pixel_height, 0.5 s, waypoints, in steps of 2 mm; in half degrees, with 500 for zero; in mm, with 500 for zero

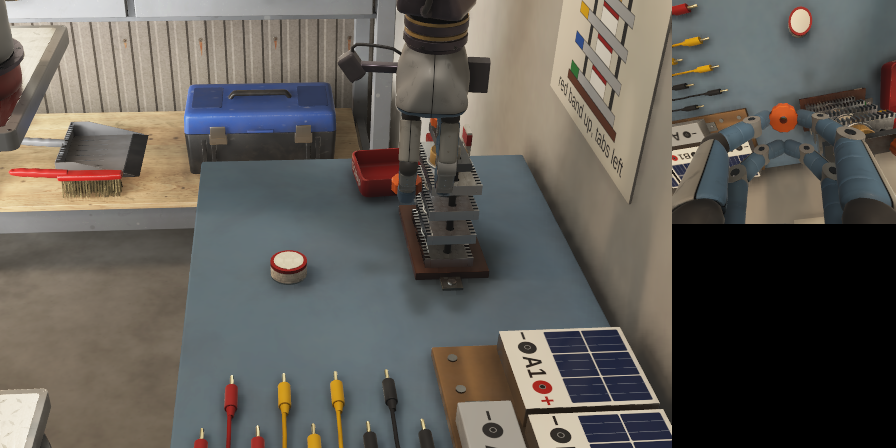R 98 462 801, 1 100 0, 9 0 100, 23, tips 19 -20 146, 18 19 146, -18 5 142, -18 -6 142. Camera 1455, 1 54 84, 100 -1 0

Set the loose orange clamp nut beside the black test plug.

R387284454500624500485t500518493i500474489m500489495r500512495
